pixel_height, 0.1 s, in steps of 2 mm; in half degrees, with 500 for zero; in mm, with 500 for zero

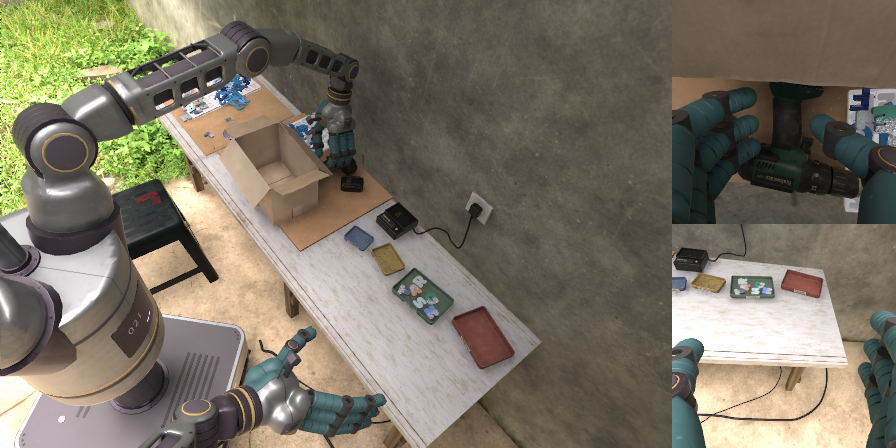R 52 1021 353, 73 49 47, 59 -12 -80, 202, tips 0 -119 232, 37 116 235, 0 116 235, -37 116 235. L 25 1194 1226, -13 97 -22, -58 10 80, 64, tips 0 48 232, 37 -45 235, 0 -45 235, -37 -45 235. Camera 1880, 4 79 61, 100 -5 0

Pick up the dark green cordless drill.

R335371430500500500500 L325161331500501500501t500500500i500500500m500500500r500500500
